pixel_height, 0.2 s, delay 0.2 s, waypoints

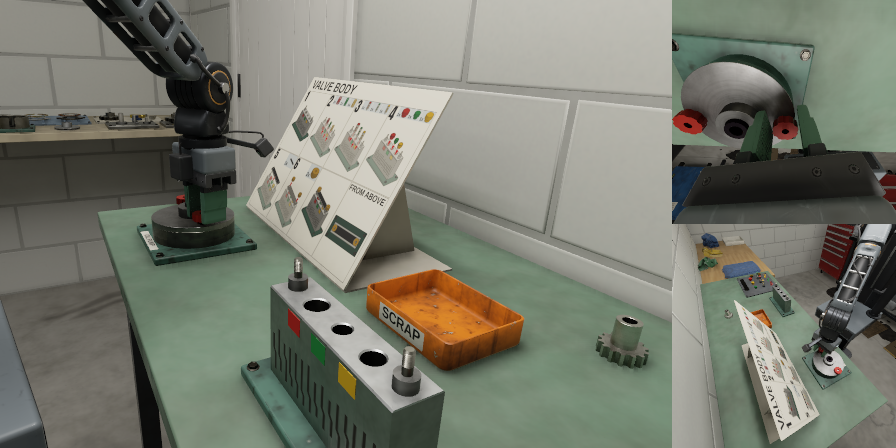R -193 230 705, 0 100 -1, 71 -1 -71, 33. Camera 297, 1 33 95, 100 -4 0

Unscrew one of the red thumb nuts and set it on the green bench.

R206211066500554500500
